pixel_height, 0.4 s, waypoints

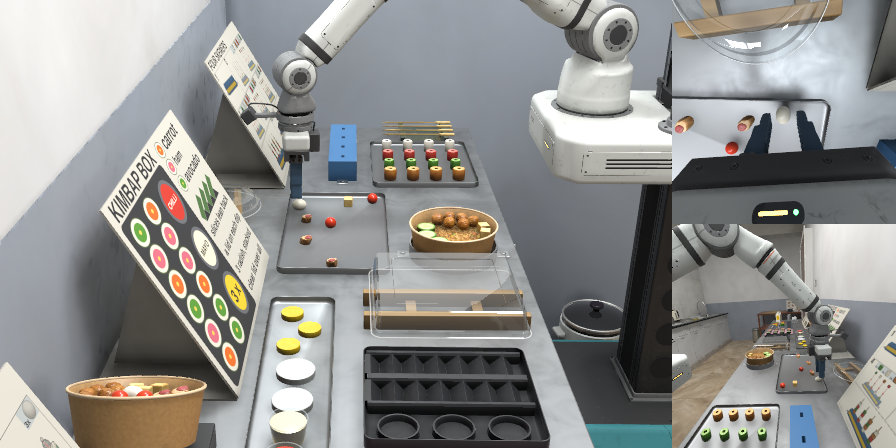R -78 615 1582, -1 100 0, -9 0 100, 32. Base. Camera 664, 0 40 92, 100 0 0

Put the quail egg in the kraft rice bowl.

R296199025499507500500 B500500500
